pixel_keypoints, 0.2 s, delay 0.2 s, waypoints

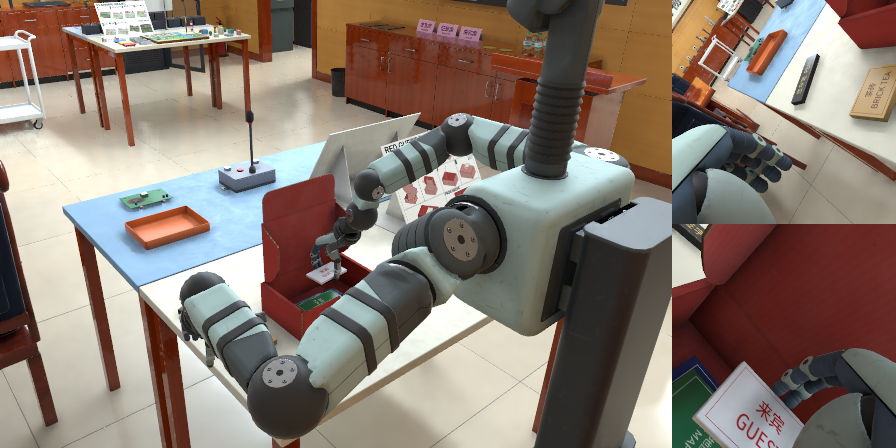R -22 109 1407, -2 90 44, -67 -34 66, 52, tips 12 6 104, 20 71 106, 5 71 105, -9 34 54. L -237 223 1058, -7 85 52, 42 50 -76, 60, tips 12 -3 105, 17 -75 106, 3 -75 105, -11 -76 102. Base. Camera 1629, 2 -89 -45

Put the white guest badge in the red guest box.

R486498502494572505478557499t500503500i500498500m500499500r500500500 L364605499374703502364663498t500500500i500501500m500502500r500500500 B500500500
